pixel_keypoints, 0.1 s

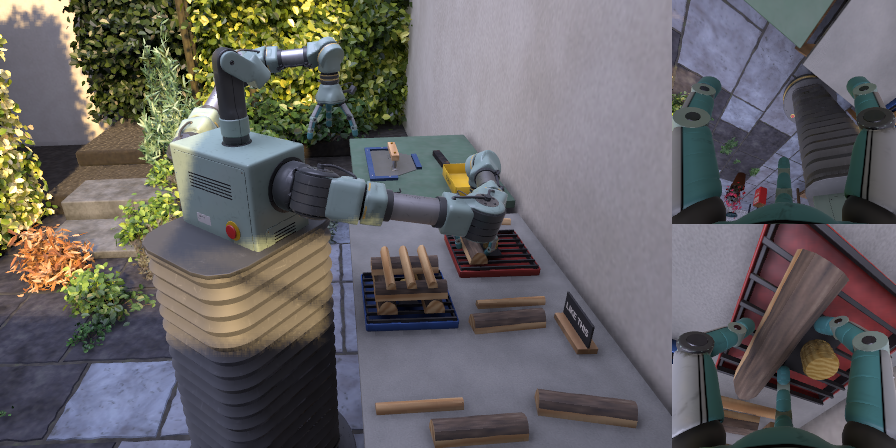R 402 58 1448, 4 89 46, 100 -4 -2, 77, tips 0 -45 146, 41 23 146, -41 23 146. L -15 -303 1617, 3 89 46, 91 16 -37, 142, tips 0 82 147, 71 -41 147, -71 -41 147. Base. Camera 1624, -4 -89 -46

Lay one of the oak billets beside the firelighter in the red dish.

R642468496620525496656524496t500499500i505502501m495502500 L493303500 B500500500
